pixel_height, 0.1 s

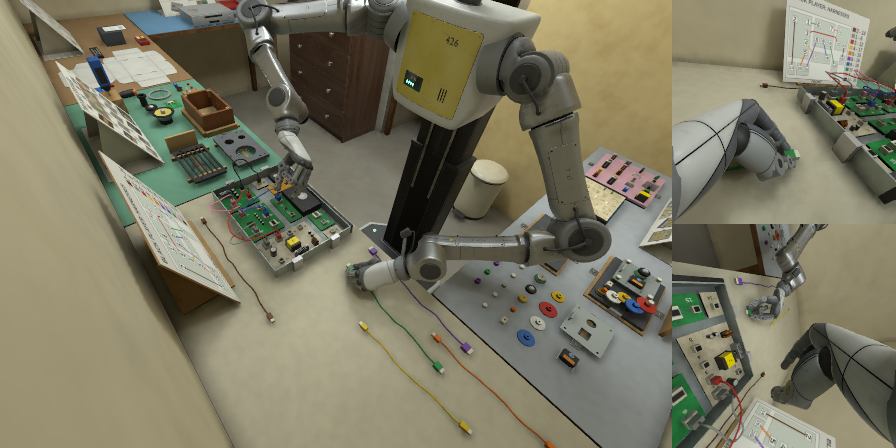R -94 563 622, -39 74 -54, 81 0 -58, 17, tips 15 27 134, 16 75 135, 7 47 80, -11 44 71. L 104 753 504, -43 71 56, 80 0 60, 2, tips 16 -36 134, 17 -61 135, 7 -47 72, -11 -44 63. Base. Camera 760, 5 74 67, 100 -7 0

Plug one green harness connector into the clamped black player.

R285189197500500500499t500500500i499500500m500500500r500500500 L352265027499502500498t504462481i508536479m500500497r500499498 B500500500
